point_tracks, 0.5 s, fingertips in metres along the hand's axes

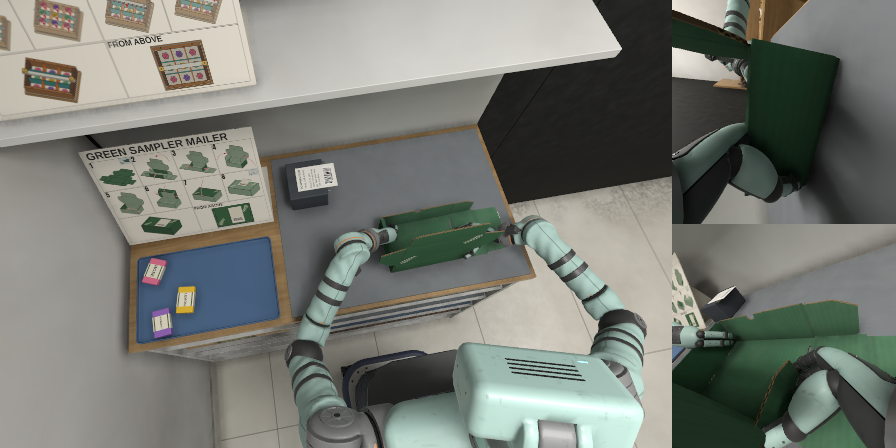R 342 60 1083, -78 60 17, -33 -63 71, 51, tips 17 -7 103, 13 77 106, 5 37 62. L 135 17 1105, 0 -24 97, -99 16 4, 5, tips 11 -28 104, 17 -45 103, 3 -46 104. Base. Camera 1060, 0 -38 -93
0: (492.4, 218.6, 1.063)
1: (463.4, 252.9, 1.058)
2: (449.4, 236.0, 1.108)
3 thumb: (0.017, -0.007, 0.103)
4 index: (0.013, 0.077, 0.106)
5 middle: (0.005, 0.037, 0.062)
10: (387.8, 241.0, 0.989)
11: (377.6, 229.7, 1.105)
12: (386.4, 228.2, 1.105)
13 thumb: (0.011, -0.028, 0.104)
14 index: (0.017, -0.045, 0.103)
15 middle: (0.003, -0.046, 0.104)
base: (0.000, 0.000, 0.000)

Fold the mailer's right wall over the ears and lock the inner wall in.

0: (491.7, 219.3, 1.070)
1: (463.1, 253.6, 1.064)
2: (449.3, 237.2, 1.117)
3 thumb: (0.018, -0.005, 0.103)
4 index: (0.002, 0.078, 0.104)
10: (384.1, 244.3, 1.005)
11: (376.9, 230.8, 1.121)
12: (383.9, 229.9, 1.120)
13 thumb: (0.015, -0.045, 0.098)
14 index: (0.017, -0.042, 0.102)
15 middle: (0.004, -0.044, 0.102)
